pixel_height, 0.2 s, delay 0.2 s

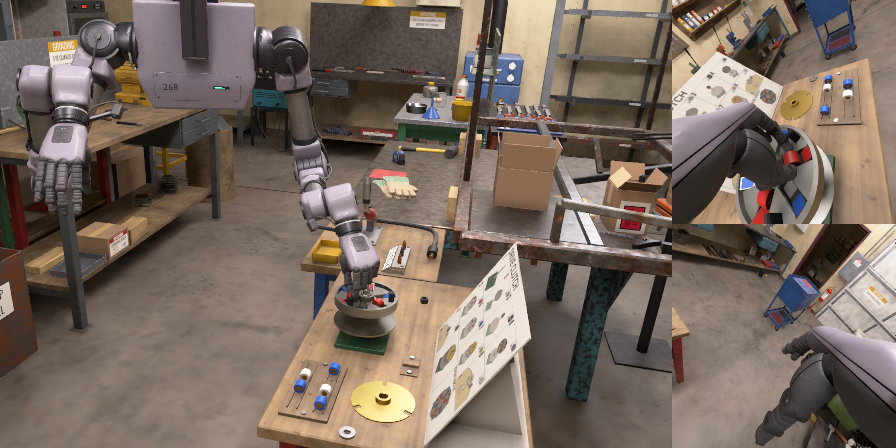R -473 379 1069, 0 100 0, 14 0 -99, 96, tips 15 -12 123, 26 105 124, 5 106 125, -16 106 122, -40 102 103. L 67 649 1236, 2 100 1, -44 0 90, 8, tips 14 -30 124, 22 -61 126, 5 -45 63, -12 -43 56, -28 -40 51. Base. Camera 778, 1 36 93, 100 -4 0

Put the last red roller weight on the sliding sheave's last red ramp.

R078197399 L352293129500500500505t500503500i500495500m500500500r500500500l500500500 B500500500
